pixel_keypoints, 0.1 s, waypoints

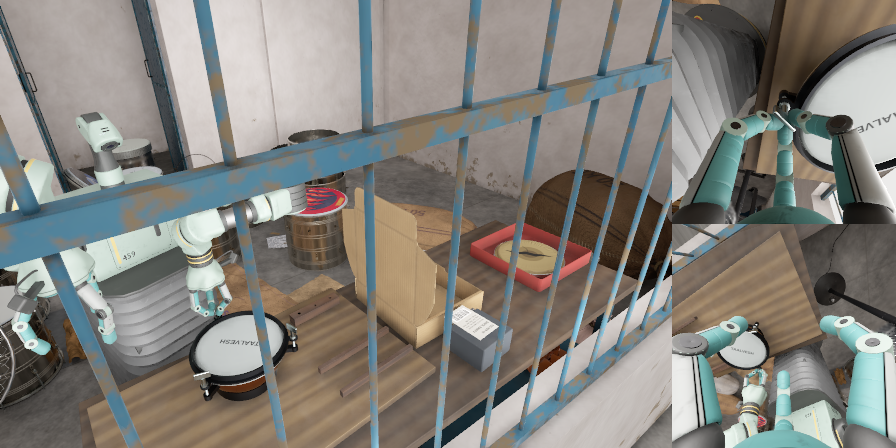R -393 161 643, 6 88 46, -93 -11 35, 91, tips 0 -54 146, 47 27 147, -47 26 147. L -316 223 1068, 6 89 46, 98 3 -18, 2, tips 0 14 145, 5 -5 142, -6 -2 141. Base. Camera 822, -6 -88 -46

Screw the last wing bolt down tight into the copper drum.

R218556501273663502224642499t500500500i500500500m500500500 L368570503379628503374626504t500495498i502501501m499498502 B499501500
